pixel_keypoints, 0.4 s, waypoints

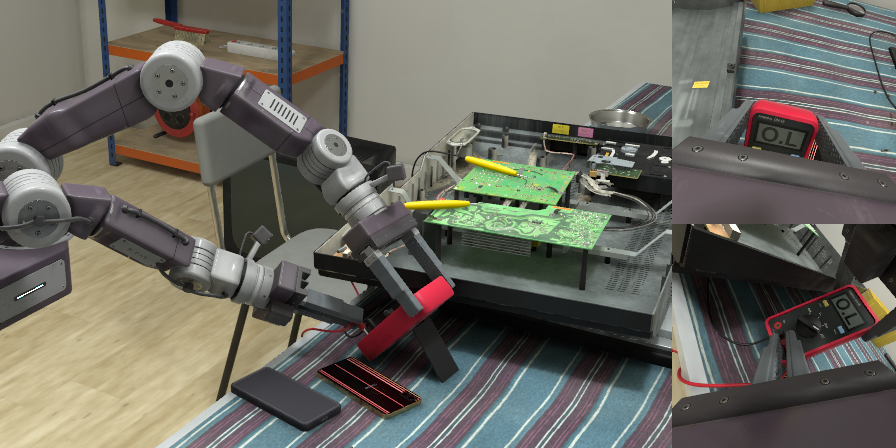R 25 144 1732, 90 32 28, 41 -48 -78, 9. L 138 106 1660, 59 79 -13, -58 31 -75, 82. Camera 866, 1 -92 -39

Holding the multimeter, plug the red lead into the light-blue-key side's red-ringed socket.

R448611499516650497522641501 L543509500575621502606589498
